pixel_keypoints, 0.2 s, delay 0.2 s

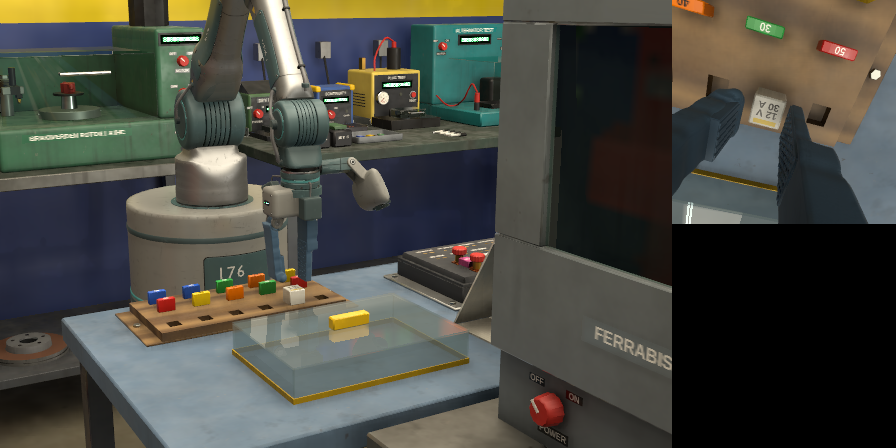R -57 80 1515, 0 97 24, 88 -12 47, 33. Base. Camera 499, 0 -97 -24

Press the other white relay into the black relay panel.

R465466500
